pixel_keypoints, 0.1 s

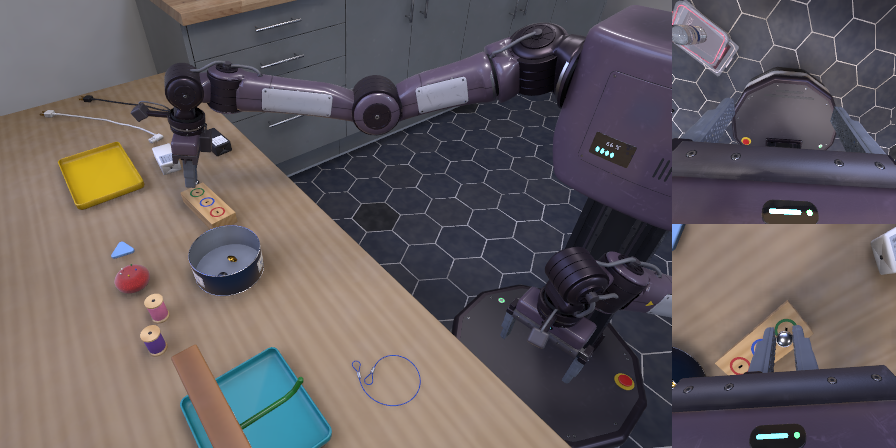R -309 -98 959, -15 74 66, -11 -67 73, 19. L 357 229 800, 2 74 68, -68 -49 55, 110. Camera 1401, -2 -74 -68

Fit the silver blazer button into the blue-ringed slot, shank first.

R355361497358439502359431487 L719629500666656500733726500
